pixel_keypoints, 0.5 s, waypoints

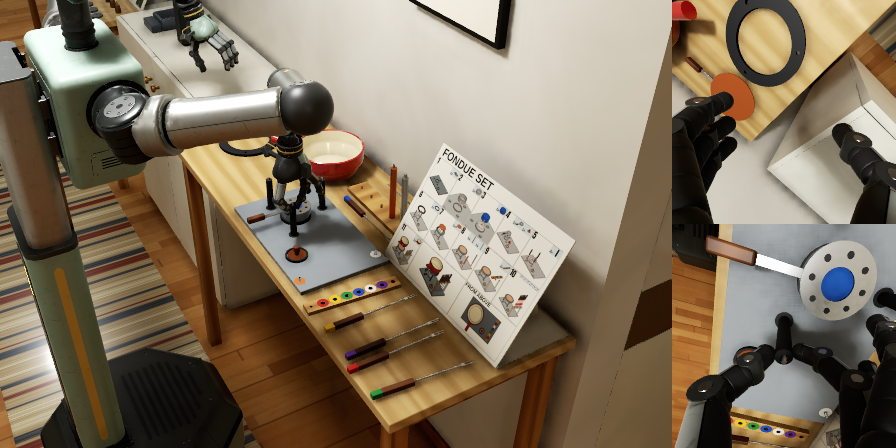R -103 -44 1825, 1 81 58, 65 -45 61, 14, tips 0 -17 145, 23 78 145, 0 15 146, -23 78 145. L -346 -462 2229, 33 81 48, -85 3 53, 88, tips 0 54 145, 23 -52 147, 0 -52 147, -23 -52 147. Base. Camera 1135, -1 -81 -59

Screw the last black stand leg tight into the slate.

R453406500458478497453465503t500498500i500502499m500501500r500502499 L363203500365265501396257499t500500500i500500500m500500500r500500500 B500500500
